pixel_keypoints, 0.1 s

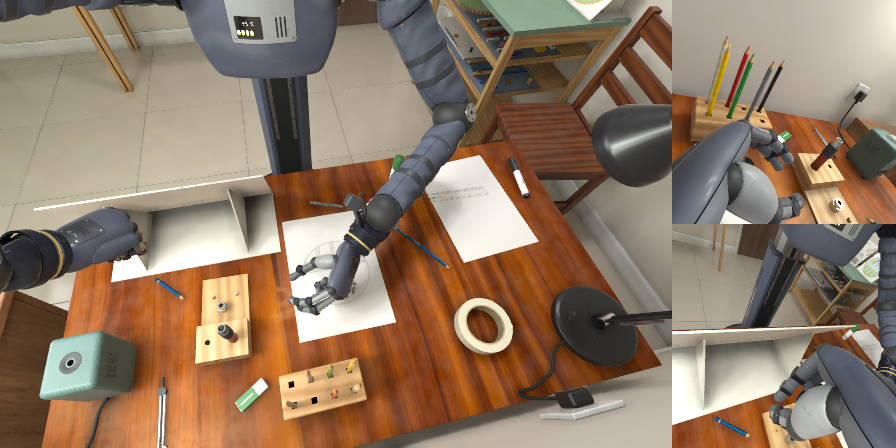R -347 42 525, -17 42 89, 51 -73 45, 0, tips 15 37 124, 17 56 126, 6 44 68, -10 42 60, -22 41 55. L -77 124 627, -91 32 28, -14 -85 50, 33, tips 15 -23 124, 24 -71 125, 6 -71 125, -10 -40 66, -21 -39 60. Base. Camera 708, 3 -51 -86

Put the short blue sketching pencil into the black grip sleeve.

R248489500268563477304512522t500457500i499543499m500500505r500500502l500500502 L516569500459573502461616498t500500500i500500500m500501500r500500501l500500501 B500500500
